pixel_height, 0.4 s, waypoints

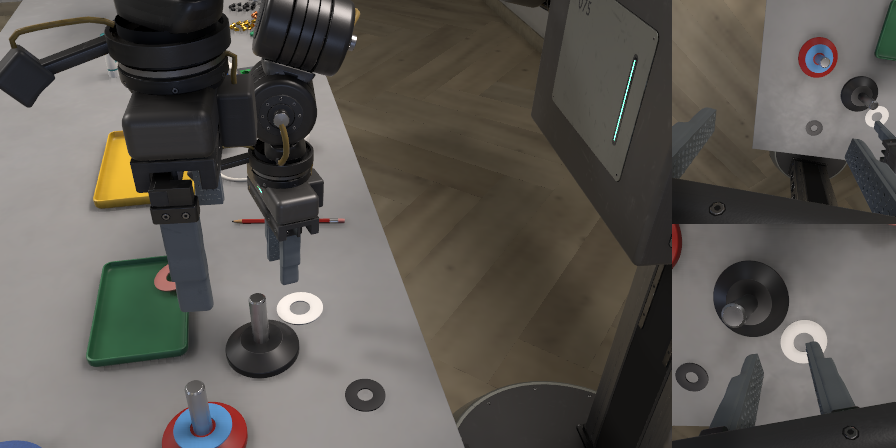R -72 500 614, -5 100 -2, -40 0 92, 38. L -98 279 373, 0 100 0, -8 0 100, 110. Camera 603, -1 59 81, 100 2 0

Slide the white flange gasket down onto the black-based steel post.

R297274059502489495542 L202234324
